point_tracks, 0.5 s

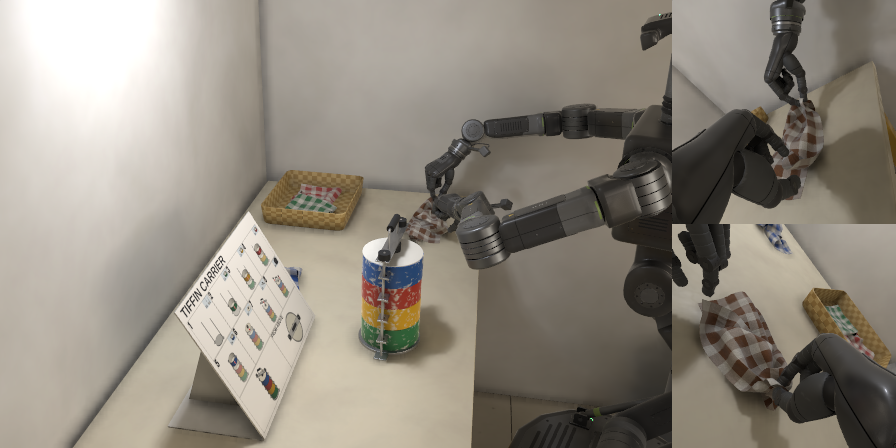R 309 -81 2187, -5 91 42, -92 11 -36, 0, tips 15 41 123, 16 55 124, 7 45 62, -10 43 56, -22 41 51. L 315 -3 2029, -13 61 78, 27 78 -56, 14, tips 15 -26 124, 15 -67 126, 6 -44 74, -10 -40 66, -21 -39 60. Base. Camera 954, 0 -90 -44
0: (441.3, 159.0, 2.137)
1: (439.6, 196.0, 2.191)
2: (433.9, 196.7, 2.184)
3: (0.015, 0.041, 0.123)
4: (0.016, 0.055, 0.124)
5: (0.007, 0.045, 0.062)
6: (-0.010, 0.043, 0.056)
7: (-0.022, 0.041, 0.051)
10: (458.4, 194.6, 1.935)
11: (449.2, 226.7, 2.019)
12: (444.9, 217.2, 2.038)
13: (0.015, -0.026, 0.124)
14: (0.015, -0.067, 0.126)
15: (0.006, -0.044, 0.074)
16: (-0.010, -0.040, 0.066)
17: (-0.021, -0.039, 0.060)
base: (0.000, 0.000, 0.000)

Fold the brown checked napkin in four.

0: (441.2, 159.0, 2.137)
1: (439.6, 196.0, 2.191)
2: (433.9, 196.7, 2.183)
3: (0.017, 0.056, 0.116)
4: (0.019, 0.040, 0.117)
10: (456.3, 196.8, 1.948)
11: (447.2, 228.6, 2.032)
12: (442.9, 219.1, 2.051)
14: (0.015, -0.068, 0.126)
16: (-0.010, -0.041, 0.066)
